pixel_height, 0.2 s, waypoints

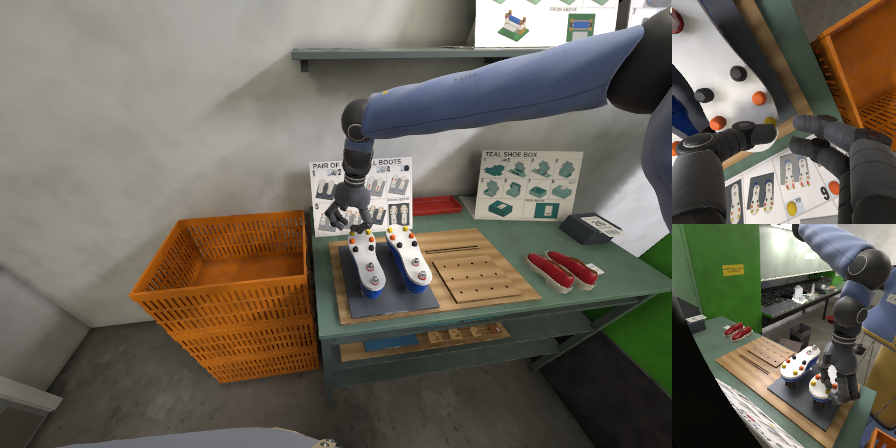R 38 492 575, -7 100 4, -89 -8 44, 16, tips 0 -20 158, 15 19 160, -15 17 159. Base. Camera 639, 0 64 77, 100 0 0

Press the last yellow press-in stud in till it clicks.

R346230134500500500499t500499500i500500500m500501501 B500500500
